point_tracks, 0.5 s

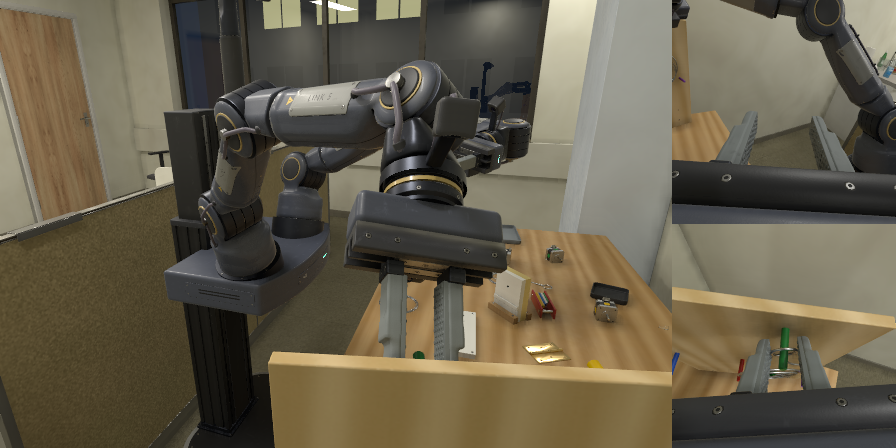R 56 99 273, -10 89 -44, -98 -15 -9, 25. L 186 -113 761, -83 30 -47, -55 -39 73, 50. Base. Camera 563, -2 -95 -32
0: (420.9, 212.2, 0.326)
1: (451.8, 375.4, 0.275)
2: (386.1, 367.0, 0.271)
10: (478.2, 148.6, 0.818)
11: (421.6, 156.9, 0.787)
12: (449.4, 167.8, 0.736)
base: (0.000, 0.000, 0.000)

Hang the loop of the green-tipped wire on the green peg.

0: (421.1, 214.0, 0.325)
1: (434.1, 375.4, 0.273)
2: (405.0, 371.7, 0.272)
10: (478.2, 148.5, 0.818)
11: (421.6, 156.9, 0.787)
12: (449.4, 167.7, 0.736)
